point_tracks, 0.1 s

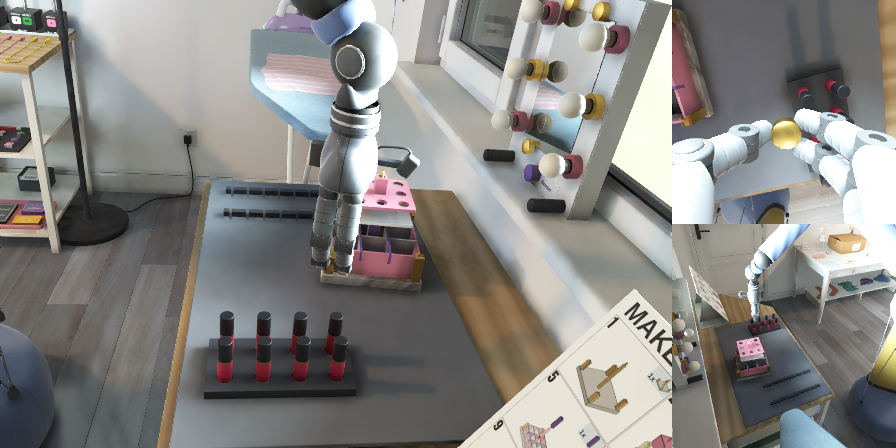R 1 37 758, -11 86 50, -20 47 -86, 18, tips 0 -22 176, 15 20 178, -15 19 178. Base. Camera 1337, 11 -86 -50
0: (346.8, 170.6, 0.698)
1: (338.6, 243.0, 0.774)
2: (333.2, 257.2, 0.741)
3: (0.000, -0.022, 0.176)
4: (0.015, 0.020, 0.178)
5: (-0.015, 0.019, 0.178)
base: (0.000, 0.000, 0.000)

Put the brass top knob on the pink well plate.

0: (358.5, 148.2, 0.729)
1: (347.2, 222.2, 0.799)
2: (346.9, 230.3, 0.779)
3: (0.000, -0.007, 0.171)
4: (0.015, 0.007, 0.174)
5: (-0.015, 0.009, 0.174)
